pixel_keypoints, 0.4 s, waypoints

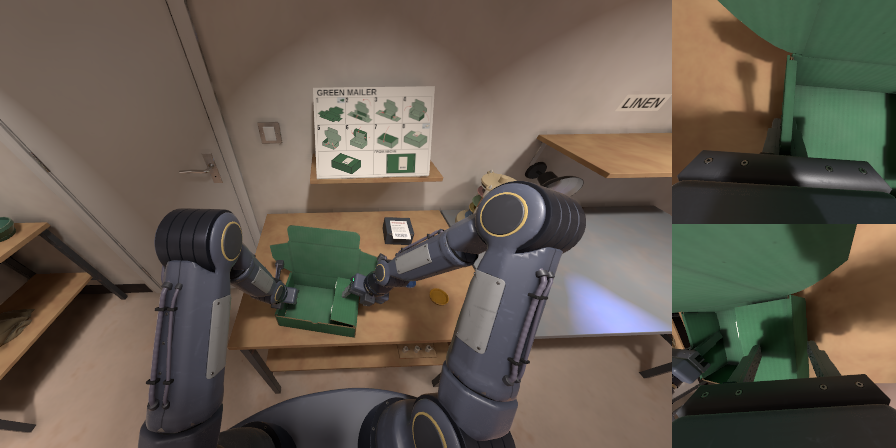R 64 243 738, -36 53 77, 91 39 15, 66. L -175 266 814, 6 40 91, 99 10 -12, 9. Base. Camera 768, 0 -74 -68

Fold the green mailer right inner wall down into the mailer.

R521609525503611553525619535 L441603502454608502449608501 B500500500
